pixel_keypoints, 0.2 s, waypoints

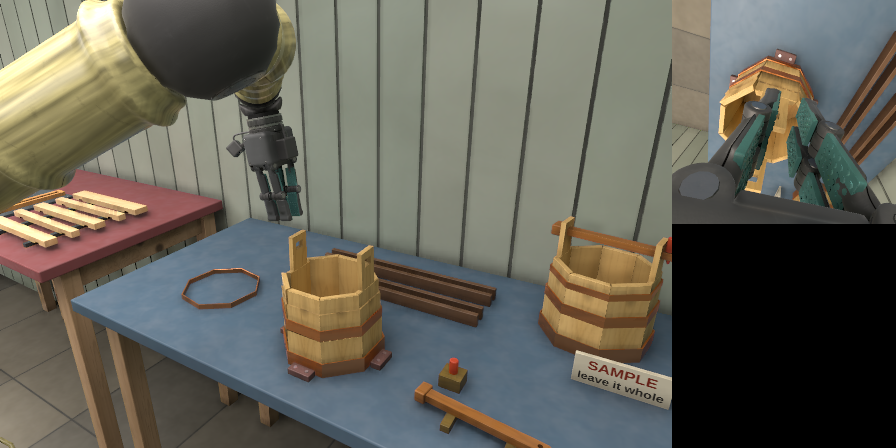R -97 -28 906, 18 95 26, 55 -32 77, 19. Camera 563, -3 -93 -37

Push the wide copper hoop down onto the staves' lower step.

R425398526435494521448485521
